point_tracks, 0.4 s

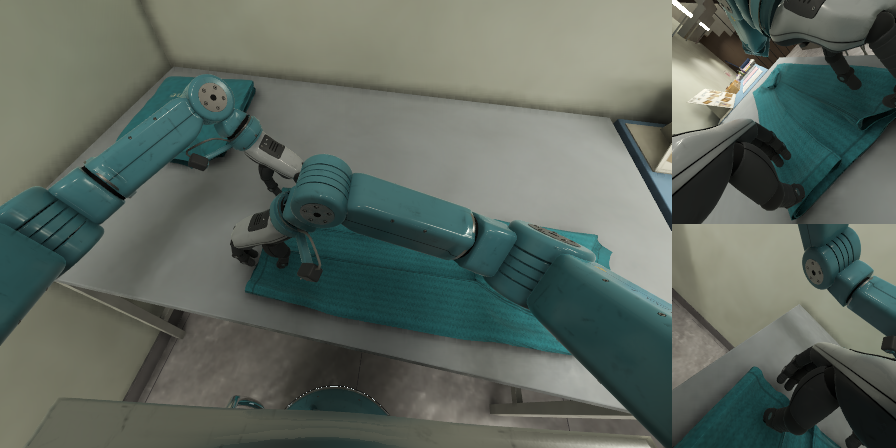R -126 65 498, -2 56 83, -98 -16 8, 38, tips 15 20 124, 21 73 125, 4 74 125. L -96 -64 585, 4 52 85, -98 -16 14, 38, tips 15 -20 124, 21 -73 125, 4 -73 126. Base. Head 3 56. Camera 493, 0 -56 -83
0: (249.0, 222.0, 0.398)
1: (280.5, 262.4, 0.496)
2: (249.1, 256.9, 0.500)
3: (0.015, 0.020, 0.124)
4: (0.021, 0.073, 0.125)
5: (0.004, 0.074, 0.125)
10: (276.7, 150.1, 0.482)
11: (276.3, 190.7, 0.589)
12: (302.5, 194.6, 0.580)
13: (0.015, -0.020, 0.124)
14: (0.021, -0.073, 0.125)
15: (0.004, -0.073, 0.126)
base: (0.000, 0.000, 0.000)
head: (0.055, 0.978)

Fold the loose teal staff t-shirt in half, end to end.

0: (254.5, 228.5, 0.409)
1: (284.3, 266.8, 0.506)
2: (253.5, 261.3, 0.511)
4: (0.021, 0.074, 0.125)
10: (279.9, 157.2, 0.493)
11: (279.0, 195.9, 0.599)
12: (304.8, 199.8, 0.591)
14: (0.021, -0.074, 0.125)
head: (0.057, 0.977)
